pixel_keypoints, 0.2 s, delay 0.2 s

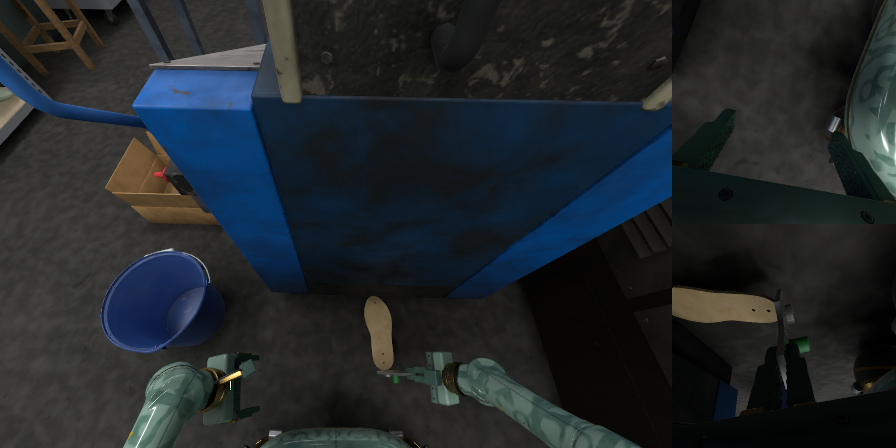R 208 411 738, -57 33 75, 0 91 -41, 6. L -188 359 605, 34 42 84, 15 86 -49, 90. Base. Head 0 60. Camera 1018, 0 -50 -87

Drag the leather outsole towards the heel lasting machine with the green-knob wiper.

R617740458574717466575728474 L379743500417779500416695500 B500500500 E500500
